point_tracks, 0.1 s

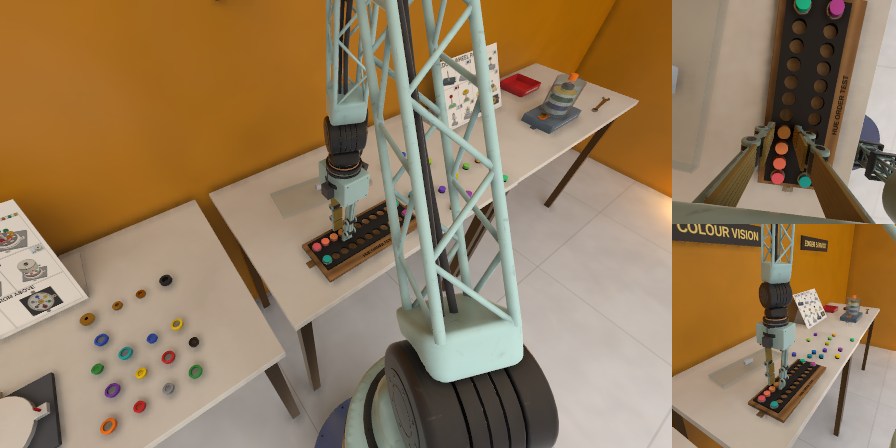R 19 14 963, 0 65 76, 58 62 -53, 38. Camera 1645, 0 -65 -76
0: (341.8, 200.1, 0.872)
1: (335.7, 221.7, 0.978)
2: (346.7, 233.3, 0.948)

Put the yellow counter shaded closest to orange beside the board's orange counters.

0: (342.6, 197.1, 0.864)
1: (336.4, 219.2, 0.970)
2: (347.5, 230.8, 0.940)
